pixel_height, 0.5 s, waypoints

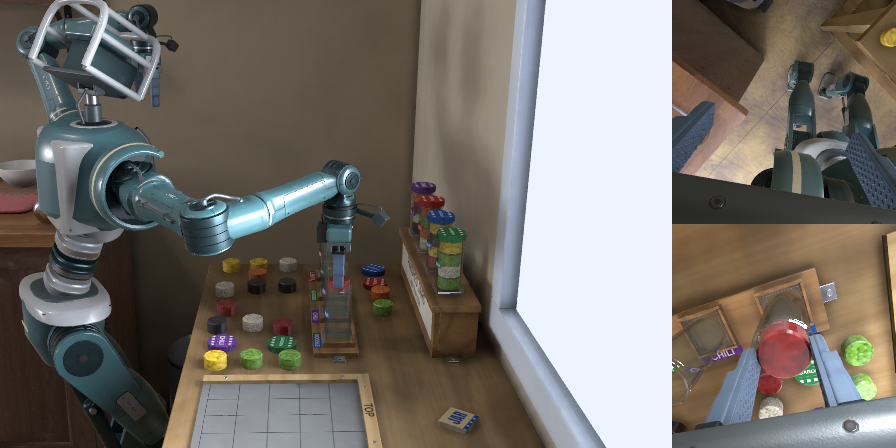R 17 606 1528, 1 100 1, -3 1 -100, 43. L -487 347 2110, 0 100 0, 52 0 -85, 110. Base. Camera 761, 1 31 95, 100 -2 0

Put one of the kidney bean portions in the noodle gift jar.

R337275155500500500513 L146098414
